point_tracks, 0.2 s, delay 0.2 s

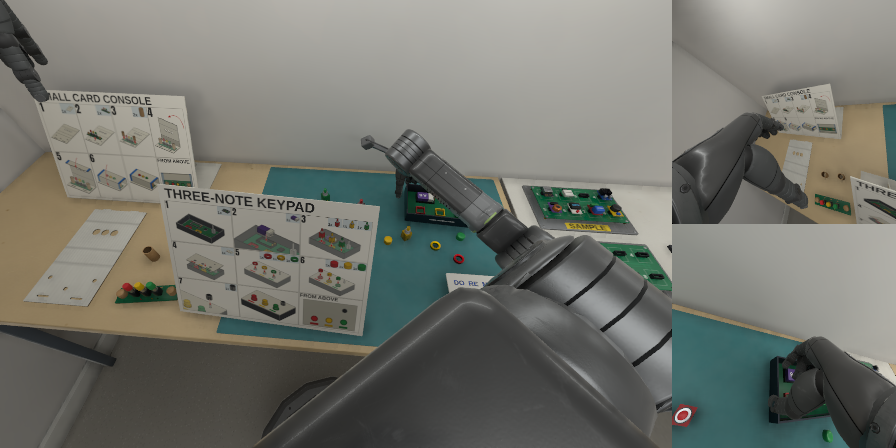R 190 -105 791, 0 61 79, 53 -67 51, 31, tips 15 15 124, 15 78 125, 7 44 74, -9 40 66, -21 39 60. L -400 -201 374, -1 61 80, 57 65 -49, 96, tips 15 12 123, 21 -106 124, 4 -106 125, -13 -107 122, -28 -104 102. Base. Head -35 52. Camera 644, 0 -61 -79
0: (411.8, 151.1, 0.696)
1: (398.8, 191.2, 0.778)
2: (406.2, 180.4, 0.804)
3: (0.015, 0.015, 0.124)
4: (0.015, 0.078, 0.125)
5: (0.007, 0.044, 0.074)
6: (-0.009, 0.040, 0.066)
7: (-0.021, 0.039, 0.060)
10: (-68.2, -53.5, 0.279)
11: (36.2, 90.1, 0.346)
12: (32.1, 56.0, 0.403)
13: (0.015, 0.012, 0.123)
14: (0.021, -0.106, 0.124)
15: (0.004, -0.106, 0.125)
16: (-0.013, -0.107, 0.122)
17: (-0.028, -0.104, 0.102)
base: (0.000, 0.000, 0.000)
head: (-0.612, 0.912)

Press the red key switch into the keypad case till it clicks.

0: (403.8, 151.1, 0.691)
1: (394.0, 192.4, 0.771)
2: (396.3, 179.9, 0.801)
3: (0.015, 0.016, 0.124)
5: (0.007, 0.044, 0.075)
7: (-0.021, 0.039, 0.059)
10: (-68.2, -53.5, 0.279)
11: (36.2, 90.0, 0.346)
12: (32.1, 55.9, 0.403)
